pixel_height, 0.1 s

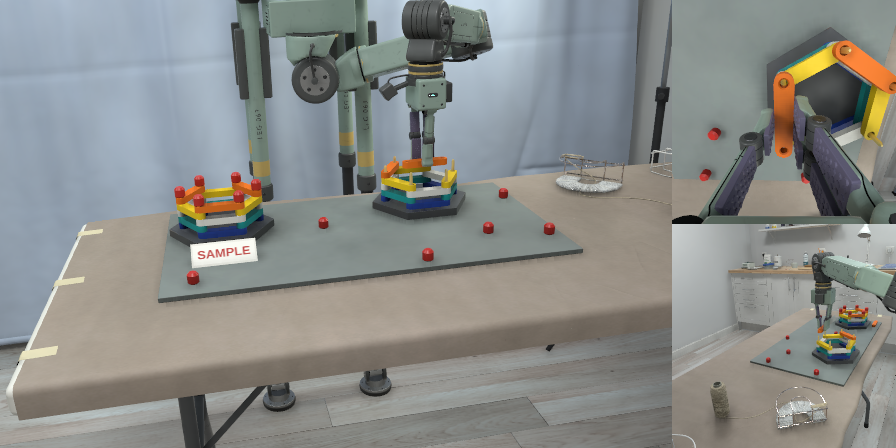R 153 341 1244, 0 100 0, -20 0 98, 17. Base. Camera 470, -2 36 93, 100 4 0

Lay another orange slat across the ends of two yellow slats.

R428154128499502500483 B500500500
